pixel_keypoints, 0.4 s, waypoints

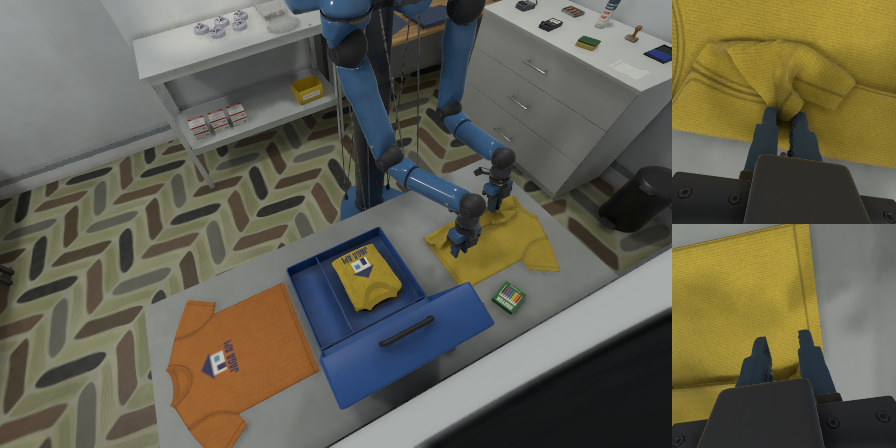R 426 93 1060, 13 65 75, -90 40 -19, 28. L 623 -65 1209, 19 73 66, -90 40 -18, 15. Base. Camera 1823, -8 -55 -83

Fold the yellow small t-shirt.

R627506500 L660437500653476501658472499 B500500500
